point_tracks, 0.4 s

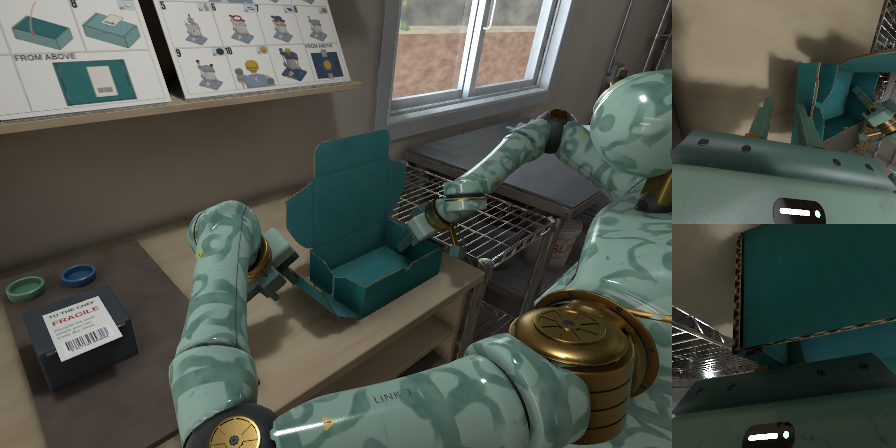R 157 49 969, -43 49 75, -75 27 -61, 9. L -94 107 730, 24 45 86, 74 -66 13, 30. Base. Camera 521, 5 -88 -47
0: (435.7, 218.0, 0.878)
1: (407.7, 242.4, 0.978)
2: (399.4, 246.2, 0.960)
10: (251.8, 258.5, 0.628)
11: (291.6, 275.0, 0.734)
12: (269.4, 294.8, 0.727)
base: (0.000, 0.000, 0.000)

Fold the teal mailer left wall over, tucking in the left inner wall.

0: (434.3, 218.6, 0.877)
1: (406.2, 243.0, 0.976)
2: (399.2, 246.4, 0.961)
10: (288.4, 226.5, 0.655)
11: (324.1, 241.2, 0.766)
12: (291.1, 268.1, 0.755)
